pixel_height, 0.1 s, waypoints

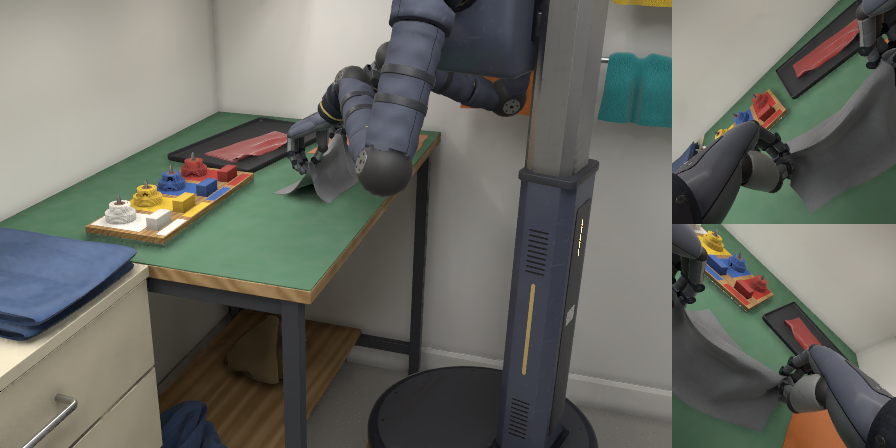R 14 517 1807, -4 100 1, -97 -4 23, 0, tips 16 52 119, 22 61 126, 3 54 124, -12 51 122, -27 53 110. L -56 527 1609, -2 100 1, 89 2 -45, 0, tips 19 -43 122, 22 -57 124, 6 -49 125, -13 -49 121, -27 -51 110. Base. Camera 596, 0 38 93, 100 0 0

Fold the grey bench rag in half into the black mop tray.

R340132089498497495500t504525483i497473488m501492495r500501500l500501500 L307161080499498498500t502467479i497519491m499511494r500500500l500500500 B500500500
